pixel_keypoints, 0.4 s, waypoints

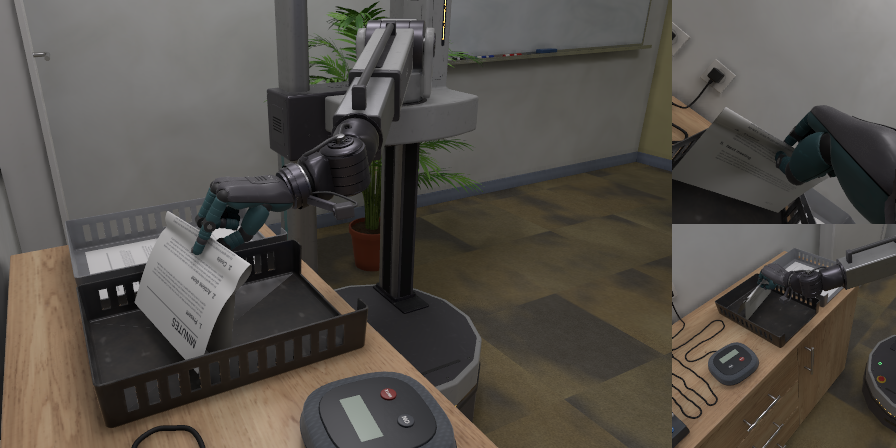R -172 34 739, -58 82 3, -68 -46 -57, 0, tips 15 45 118, 16 59 122, 7 32 70, -8 28 64, -17 31 56. Camera 1216, -1 -92 -39

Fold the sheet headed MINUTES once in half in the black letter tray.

R429427505372532490361519490t502509496i503482494m500500501r500500499l501500501
